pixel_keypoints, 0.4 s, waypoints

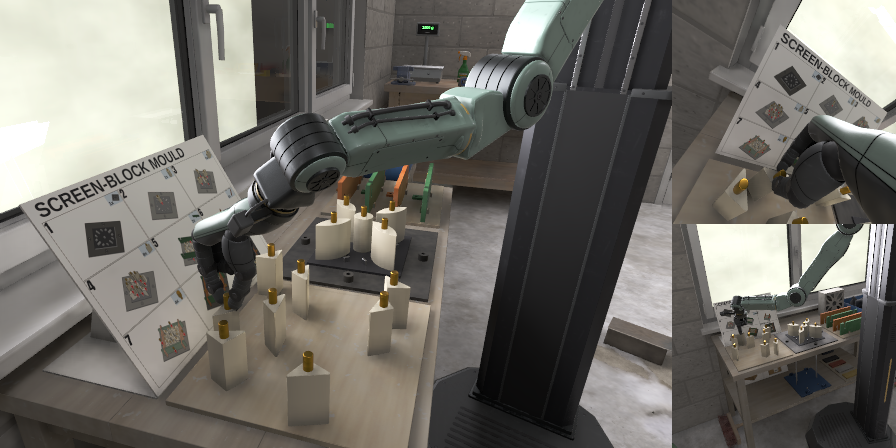R -155 102 646, -6 91 41, -82 -28 50, 0, tips 20 42 148, 22 68 150, 8 52 79, -13 50 71. Base. Camera 466, 2 -92 -40

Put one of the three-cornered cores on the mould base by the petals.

R384417454t502515495i502484494m500501498r500502496 B500500500
